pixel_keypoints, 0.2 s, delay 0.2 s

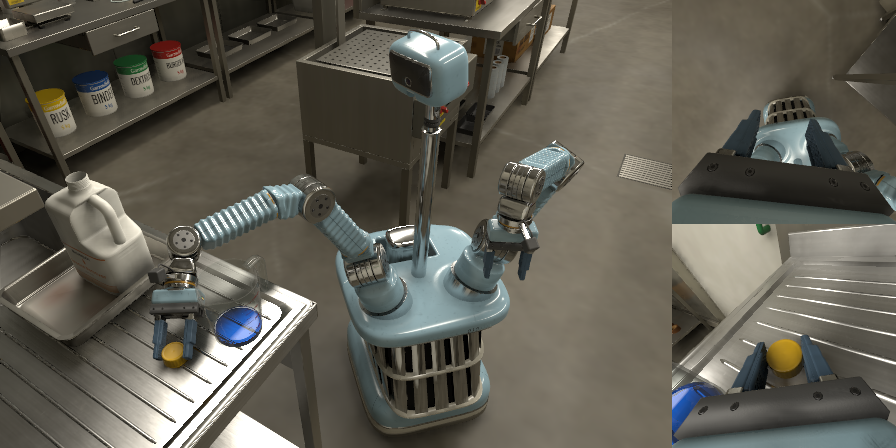R -317 251 967, 2 91 -41, -100 4 2, 47. L 373 105 1103, 3 85 53, -99 -4 12, 64. Camera 1704, -4 -78 -63

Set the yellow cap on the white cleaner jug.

R344594498351683498323684498 L675501500
